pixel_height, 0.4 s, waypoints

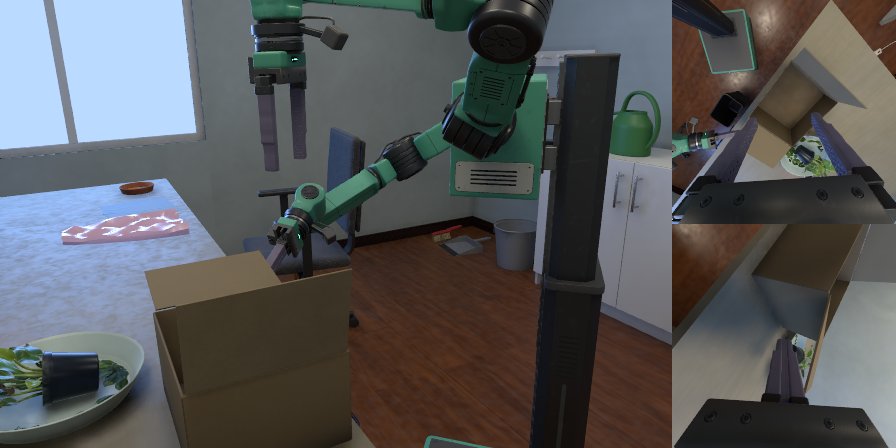R -162 421 1001, -42 50 -76, -11 -86 -50, 0. L -73 128 743, 0 100 0, -35 0 -94, 80. Camera 547, -1 29 96, 100 3 0

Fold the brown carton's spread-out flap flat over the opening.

R257257174506503499501 L286154419500500500500
